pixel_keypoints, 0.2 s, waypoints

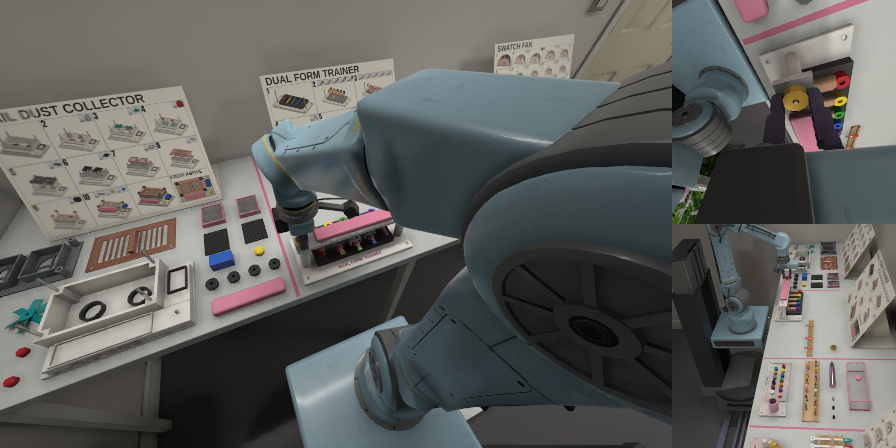R -64 36 490, 0 66 75, -31 -71 63, 24. Base. Camera 502, 0 -66 -75

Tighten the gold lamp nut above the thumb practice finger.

R453458502456535509466516493 B500500500
